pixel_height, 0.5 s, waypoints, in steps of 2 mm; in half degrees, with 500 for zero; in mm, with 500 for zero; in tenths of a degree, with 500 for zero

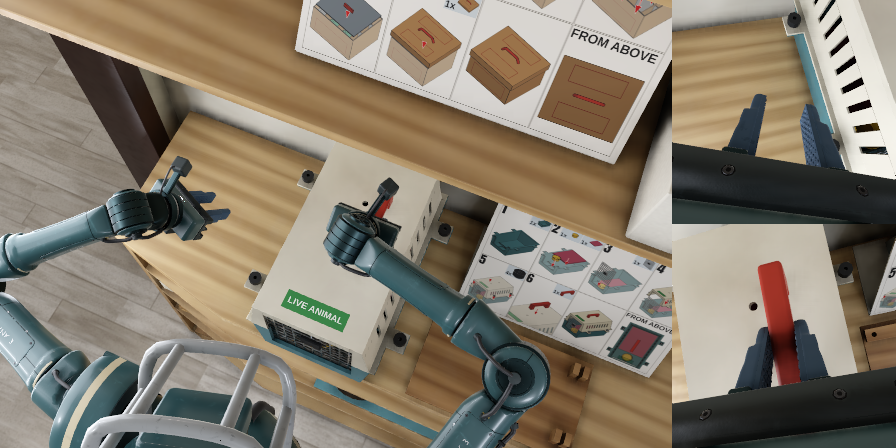R 67 1079 491, 23 82 51, 91 0 -41, 21. L -224 1106 535, 49 76 43, 66 0 -75, 34. Base. Camera 2248, 0 91 41, 100 0 0

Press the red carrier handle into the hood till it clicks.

R353219576499499501488 L215205571 B500500500
